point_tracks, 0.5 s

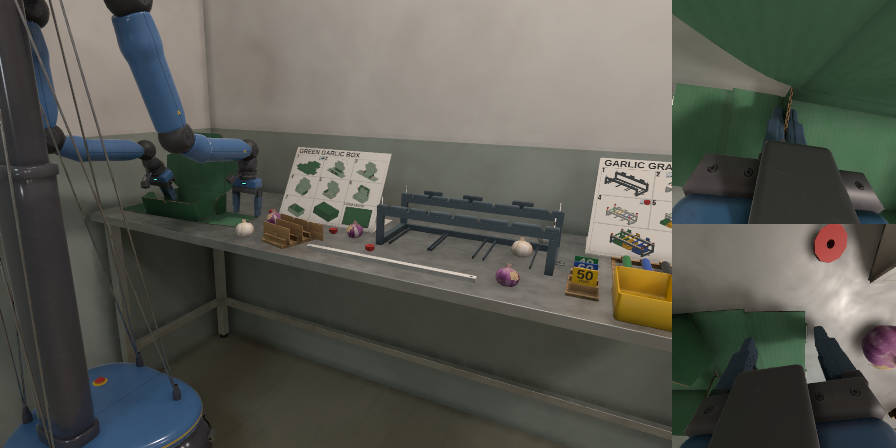R -324 -47 1634, -7 95 30, 94 17 -30, 75. L -653 -107 1785, 20 73 66, 90 13 -41, 6. Base. Camera 435, 1 -96 -27
0: (246.5, 177.8, 1.597)
1: (234.7, 208.0, 1.648)
2: (257.7, 212.1, 1.620)
10: (157.1, 171.9, 1.706)
11: (173.3, 196.4, 1.780)
12: (168.3, 195.7, 1.791)
base: (0.000, 0.000, 0.000)

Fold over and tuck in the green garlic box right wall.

0: (246.7, 182.1, 1.602)
1: (234.9, 212.1, 1.652)
2: (257.9, 216.3, 1.624)
10: (157.7, 173.5, 1.710)
11: (173.0, 198.2, 1.784)
12: (169.2, 197.7, 1.792)
